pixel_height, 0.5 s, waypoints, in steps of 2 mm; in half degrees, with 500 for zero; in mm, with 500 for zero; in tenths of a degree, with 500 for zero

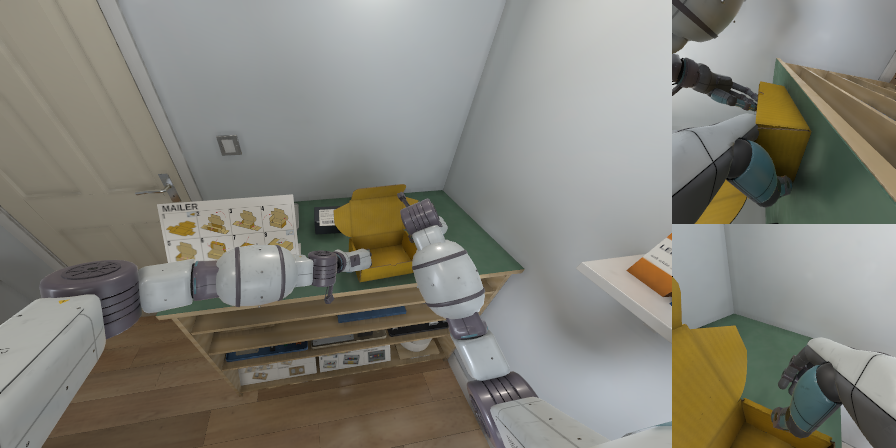R 311 556 622, -10 92 38, 96 -1 27, 31, tips 22 33 153, 30 84 154, 6 84 154. L 67 626 582, -5 66 75, -98 12 -17, 6, tips 19 -44 152, 29 -71 152, 5 -71 154. Base. Camera 1530, 0 62 79, 100 0 0

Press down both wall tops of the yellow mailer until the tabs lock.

R418240479499500499501t499499500i500500500m500500500 L352260445509501502494t504492498i500500500m500503499 B500500500
